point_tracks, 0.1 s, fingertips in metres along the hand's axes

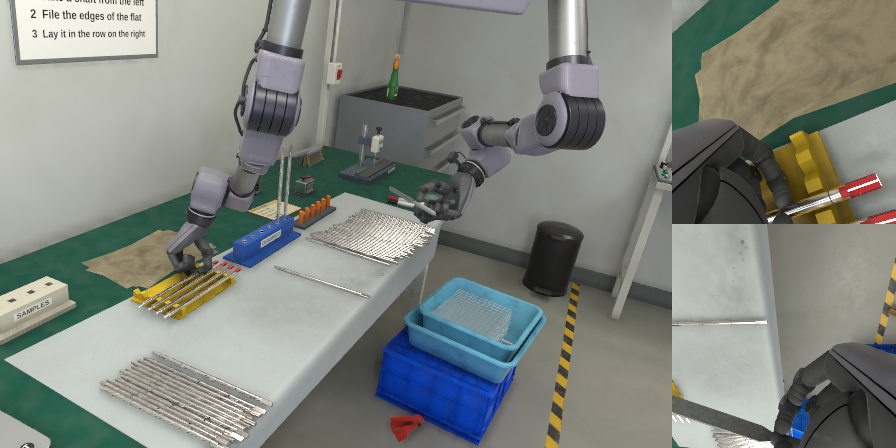R 176 -42 1222, -89 9 -44, 0 98 21, 0, tips 15 35 109, 21 54 110, 5 45 62, -12 43 56, -28 40 51. L -319 121 1279, 26 95 19, 95 -22 -23, 0, tips 15 -36 107, 21 -54 108, 5 -44 72, -11 -40 64, -27 -38 58. Base. Camera 646, 11 -92 -38
0: (457.9, 199.9, 1.275)
1: (415.0, 199.6, 1.220)
2: (414.7, 208.5, 1.224)
3 thumb: (0.015, 0.035, 0.109)
4 index: (0.021, 0.054, 0.110)
5 middle: (0.005, 0.045, 0.062)
6 ring: (-0.012, 0.043, 0.056)
7 little: (-0.028, 0.040, 0.051)
10: (180.7, 226.4, 1.256)
11: (201.0, 274.6, 1.277)
12: (193.3, 276.2, 1.282)
13 thumb: (0.015, -0.036, 0.107)
14 index: (0.021, -0.054, 0.108)
15 middle: (0.005, -0.044, 0.072)
16 ring: (-0.011, -0.040, 0.064)
17 little: (-0.027, -0.038, 0.058)
base: (0.000, 0.000, 0.000)

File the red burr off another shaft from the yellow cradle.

0: (457.8, 199.8, 1.275)
1: (414.9, 199.4, 1.220)
2: (414.6, 208.4, 1.224)
3 thumb: (0.018, 0.047, 0.103)
4 index: (0.020, 0.043, 0.102)
5 middle: (0.005, 0.046, 0.062)
6 ring: (-0.012, 0.043, 0.057)
10: (180.6, 226.4, 1.256)
11: (200.9, 274.5, 1.277)
12: (193.2, 276.2, 1.282)
13 thumb: (0.018, -0.051, 0.100)
14 index: (0.021, -0.041, 0.100)
15 middle: (0.005, -0.044, 0.069)
16 ring: (-0.011, -0.040, 0.061)
17 little: (-0.027, -0.038, 0.056)
